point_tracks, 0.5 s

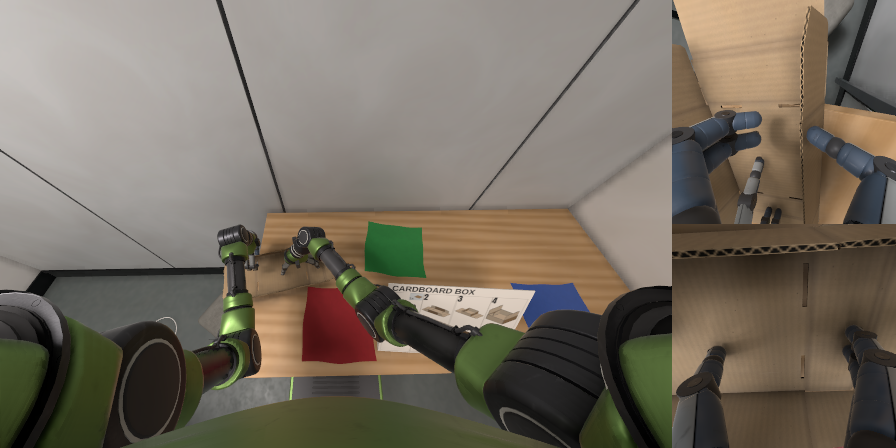R -151 187 951, 1 56 83, 96 -23 15, 126, tips 0 -75 146, 12 74 147, -12 74 147. L -333 155 935, 1 71 70, -4 -70 71, 44, tips 0 31 129, 12 -29 130, -12 -30 130. Base. Camera 907, 0 -56 -83
0: (295.0, 254.5, 0.851)
1: (282.2, 271.5, 0.940)
2: (316.1, 262.7, 0.961)
3: (0.000, -0.075, 0.146)
4: (0.012, 0.074, 0.147)
5: (-0.012, 0.074, 0.147)
10: (247.1, 241.1, 0.851)
11: (256.9, 253.9, 0.958)
12: (253.6, 266.4, 0.913)
13: (0.000, 0.031, 0.129)
14: (0.012, -0.029, 0.130)
15: (-0.012, -0.030, 0.130)
base: (0.000, 0.000, 0.000)

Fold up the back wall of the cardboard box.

0: (295.7, 256.8, 0.861)
1: (284.3, 273.4, 0.950)
2: (315.7, 265.1, 0.969)
3: (0.000, -0.064, 0.149)
4: (0.012, 0.061, 0.151)
5: (-0.012, 0.062, 0.151)
10: (247.6, 246.9, 0.849)
11: (257.6, 258.1, 0.957)
12: (254.7, 270.5, 0.916)
13: (0.000, 0.028, 0.128)
14: (0.012, -0.030, 0.130)
